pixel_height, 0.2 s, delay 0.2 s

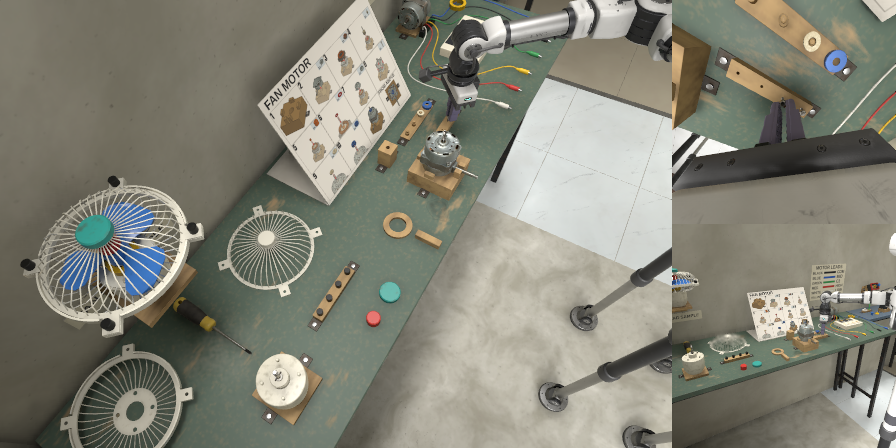R 246 871 818, 0 100 1, -22 -1 98, 8. Base. Camera 913, -5 87 50, 100 6 0

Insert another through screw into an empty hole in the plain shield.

R454108076500500500492 B500500500
